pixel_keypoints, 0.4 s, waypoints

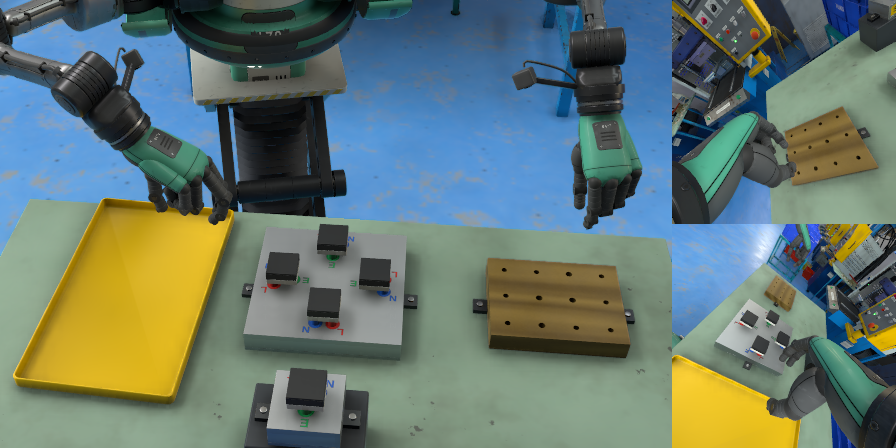R -199 -22 1215, -1 73 68, 98 14 -14, 60, tips 15 9 124, 24 84 125, 7 84 125, -10 40 66, -22 39 59. L 344 -19 1248, 0 73 69, -13 -68 72, 13, tips 15 -27 124, 15 -67 126, 7 -44 74, -10 -40 66, -21 -39 60. Base. Camera 997, 0 -74 -68

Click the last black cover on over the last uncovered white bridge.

R339369499321468499377481500t500499500i500501500m500500500r500500499l500500500 L763377501742466502751492499t500500500i500500500m500500499r500500500l499500500 B500500500
